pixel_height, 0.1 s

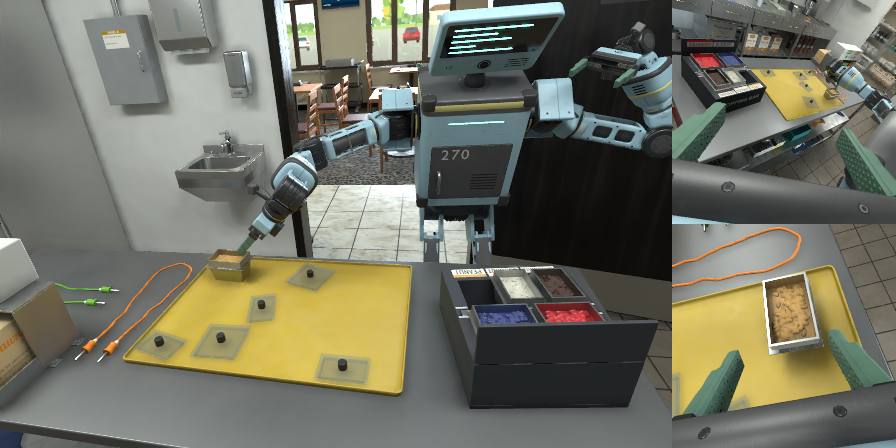R -285 518 968, -68 72 15, 21 0 98, 84. L 700 172 1145, -79 30 -53, -59 -19 78, 110. Base. Camera 653, -3 44 90, 100 7 0

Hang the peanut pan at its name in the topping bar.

R236240131500504501500 L594076481 B500500500
